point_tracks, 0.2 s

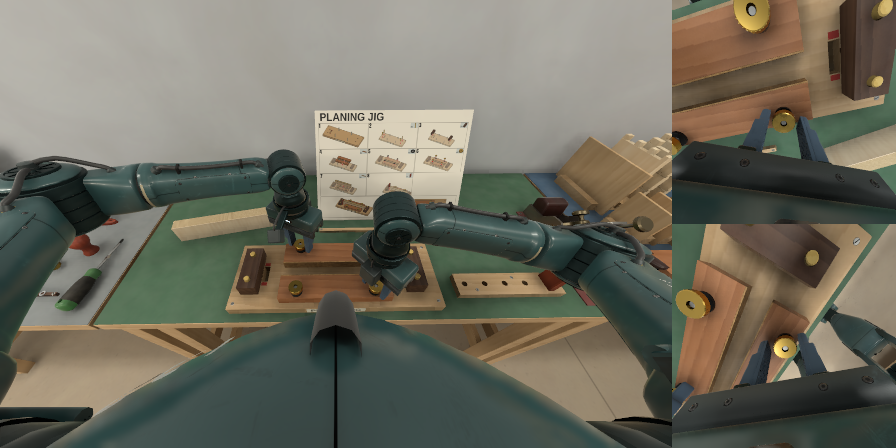R 84 130 475, 0 66 75, 68 55 -48, 39. L -87 47 547, 0 66 75, -90 -33 29, 38. Base. Head 0 49. Camera 510, 0 -66 -75
0: (384.2, 252.6, 0.385)
1: (364.5, 275.0, 0.489)
2: (385.7, 294.0, 0.461)
10: (292.3, 207.5, 0.456)
11: (289.5, 238.3, 0.555)
12: (309.7, 246.6, 0.538)
base: (0.000, 0.000, 0.000)
head: (-0.001, 0.851)

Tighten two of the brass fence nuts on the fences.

0: (384.1, 253.2, 0.385)
1: (360.1, 280.4, 0.482)
2: (389.7, 289.2, 0.469)
10: (292.4, 208.3, 0.456)
11: (287.4, 243.6, 0.546)
12: (311.5, 242.5, 0.548)
